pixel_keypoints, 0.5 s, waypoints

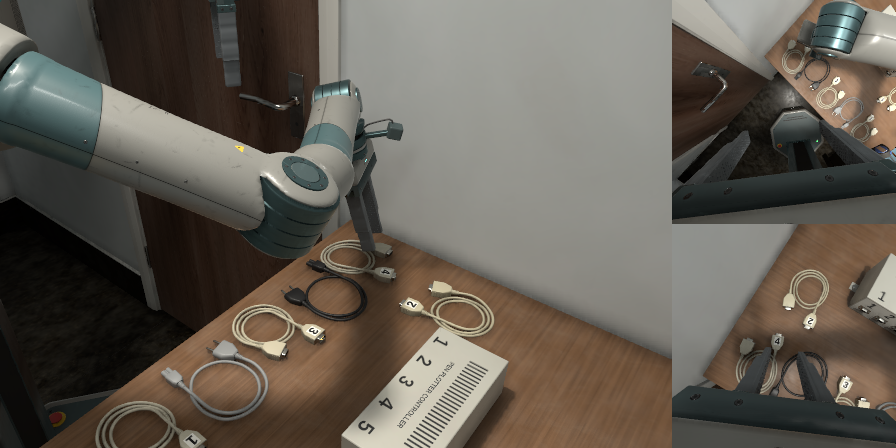R 65 21 1120, 25 84 49, -27 54 -80, 48. L -183 -271 1027, 0 82 57, 26 55 -79, 128. Camera 763, 0 -82 -57

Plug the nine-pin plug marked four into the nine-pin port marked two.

R523466542542530538534561540
